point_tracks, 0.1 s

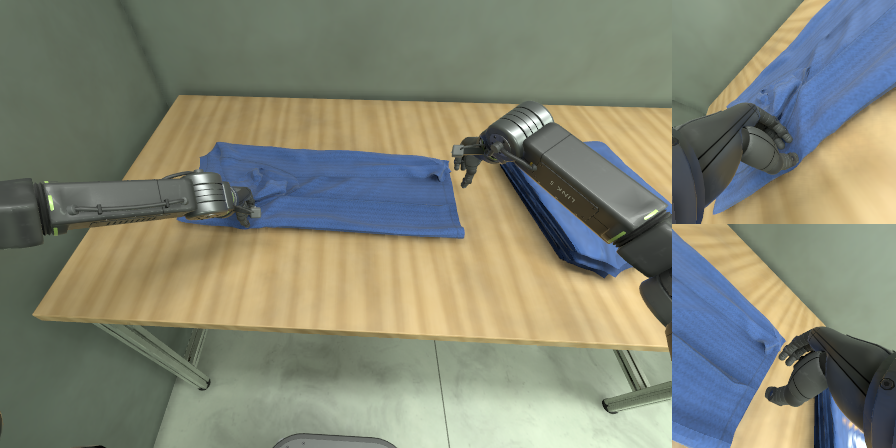R 270 -106 680, 0 62 78, 6 -78 62, 40, tips 12 13 104, 18 66 105, 4 66 105, -10 66 102, -23 68 92. L -200 -12 723, 1 62 79, -5 79 -62, 14, tips 13 -26 104, 18 -53 105, 3 -53 105, -11 -53 102, -23 -55 92. Base. Head 3 52. Camera 575, 0 -62 -79
0: (481.3, 124.8, 0.586)
1: (463.8, 183.2, 0.661)
2: (458.5, 163.9, 0.699)
3: (0.012, 0.013, 0.104)
4: (0.018, 0.066, 0.105)
5: (0.004, 0.066, 0.105)
6: (-0.010, 0.066, 0.102)
7: (-0.023, 0.068, 0.092)
10: (233.3, 179.4, 0.629)
11: (245.2, 223.6, 0.712)
12: (248.5, 212.0, 0.733)
13: (0.013, -0.026, 0.104)
14: (0.018, -0.053, 0.105)
15: (0.003, -0.053, 0.105)
16: (-0.011, -0.053, 0.102)
17: (-0.023, -0.055, 0.092)
base: (0.000, 0.000, 0.000)
head: (0.050, 0.900)

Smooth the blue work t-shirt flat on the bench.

0: (481.8, 123.7, 0.584)
1: (464.2, 182.4, 0.660)
2: (458.8, 163.1, 0.697)
10: (232.6, 177.6, 0.624)
11: (244.7, 222.5, 0.708)
12: (248.0, 210.8, 0.729)
13: (0.012, -0.026, 0.104)
14: (0.019, -0.052, 0.105)
15: (0.003, -0.052, 0.105)
16: (-0.011, -0.054, 0.102)
